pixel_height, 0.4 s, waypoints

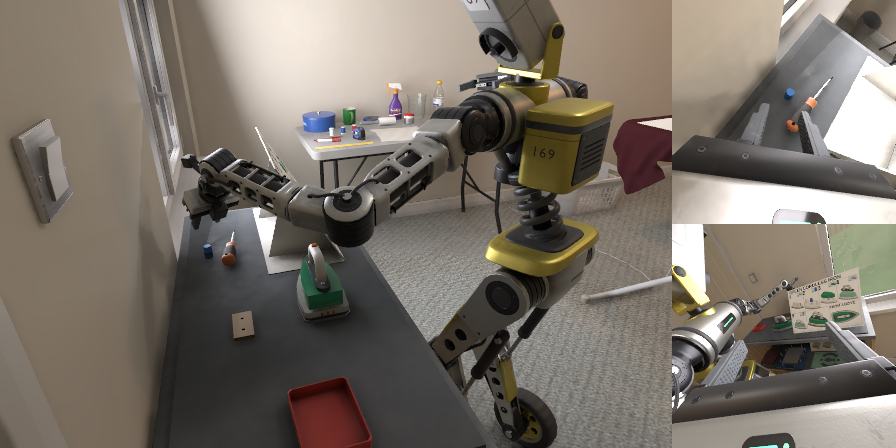R 417 217 1375, -77 7 -64, -62 17 76, 110. L -322 424 936, -39 76 51, 78 -1 62, 42. Base. Camera 574, -2 43 90, 100 4 0

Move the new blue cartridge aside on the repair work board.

L208241061501503502500 B500500500
